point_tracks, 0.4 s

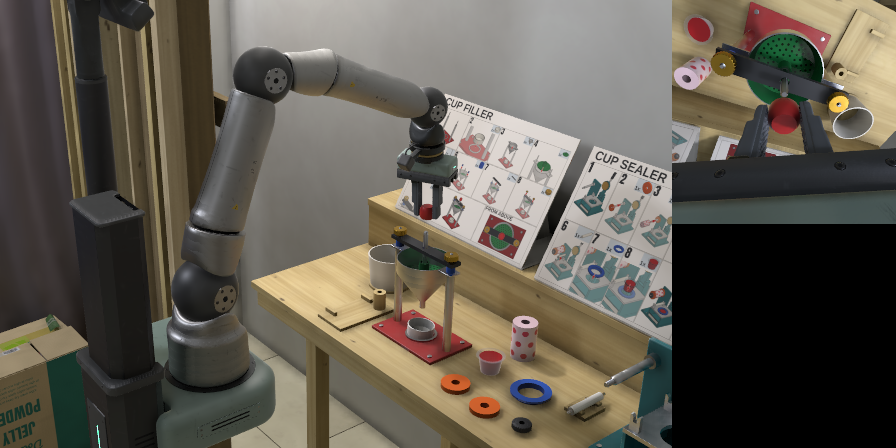R 183 -27 1961, 4 87 49, -88 -19 43, 29. Camera 1075, 0 -91 -41
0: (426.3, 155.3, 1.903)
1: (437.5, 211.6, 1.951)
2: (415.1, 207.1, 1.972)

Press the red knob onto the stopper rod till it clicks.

0: (425.4, 168.1, 1.914)
1: (429.9, 222.5, 1.968)
2: (420.7, 220.6, 1.977)
